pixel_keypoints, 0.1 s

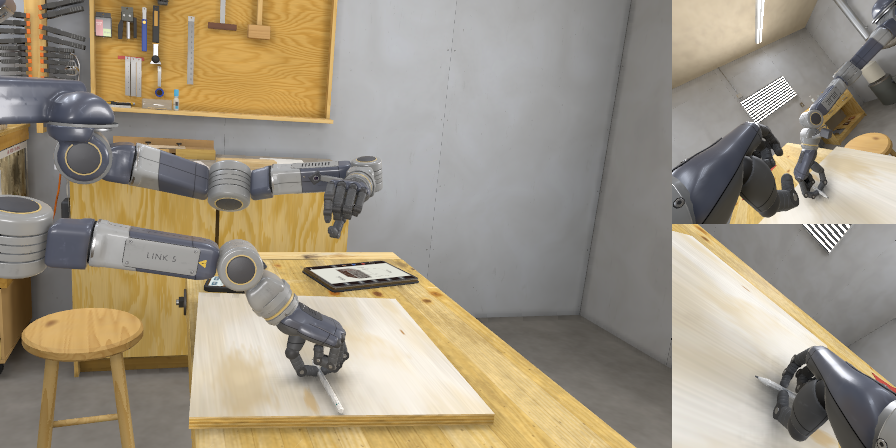R -23 246 981, 5 97 24, 98 -9 16, 0, tips 18 35 106, 20 53 108, 6 45 63, -10 41 57, -22 41 51. L -12 11 1118, -23 85 -47, 15 51 85, 16, tips 17 -25 106, 17 -69 107, 6 -43 74, -10 -40 66, -21 -39 60. Camera 468, 7 -97 -21

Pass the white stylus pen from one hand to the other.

R482610496480717496492714496t500510495i500490493m500500500r499501499l500500500 L507430498494518500490501496t500500500i500500500m500500500r500500500l500500500
